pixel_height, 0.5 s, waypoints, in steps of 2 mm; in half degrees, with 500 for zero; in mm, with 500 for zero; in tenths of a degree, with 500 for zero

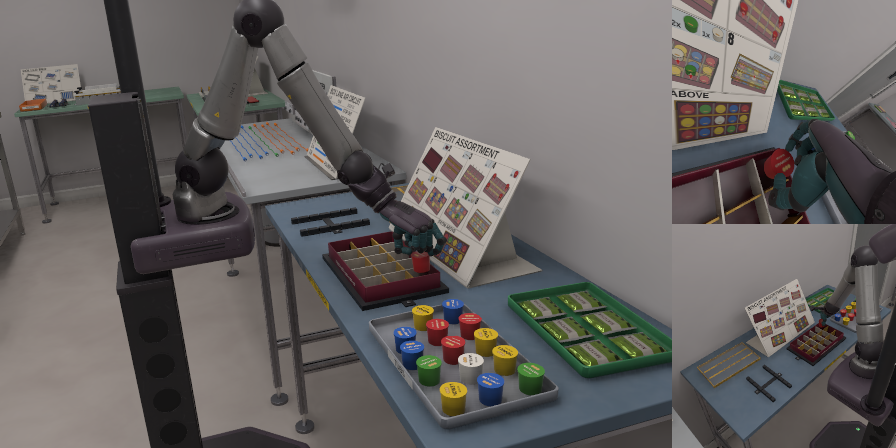R 142 534 1244, 10 99 1, 88 -9 -47, 21, tips 17 21 107, 17 71 108, 6 44 65, -10 41 58, -21 41 52. Base. Camera 1460, -3 34 94, 100 7 0

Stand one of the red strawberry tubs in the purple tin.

R421272444501500499485t500504499i500496498m500500500r500500500l500500500
